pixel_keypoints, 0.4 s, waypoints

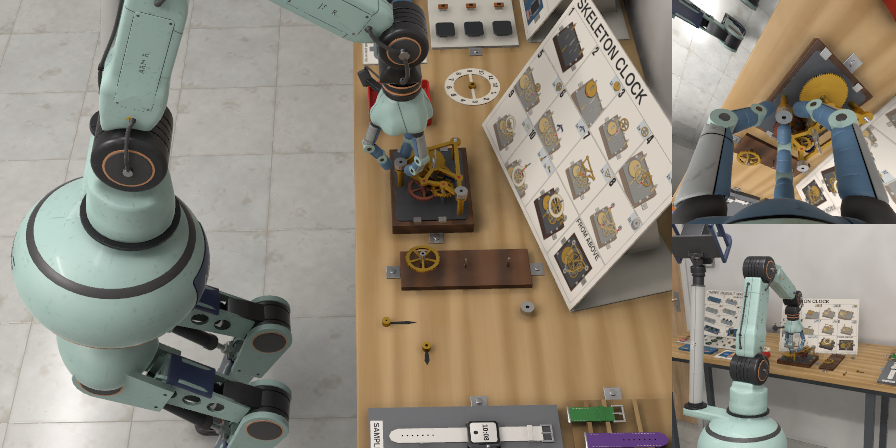R 104 -102 1735, 3 67 74, 99 -12 6, 25, tips 0 -21 147, 18 10 146, -18 11 147. Base. Camera 1315, -4 -66 -75

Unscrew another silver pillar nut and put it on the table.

R563321500554395507572414493t500500500i500500501m500499500 B500500500
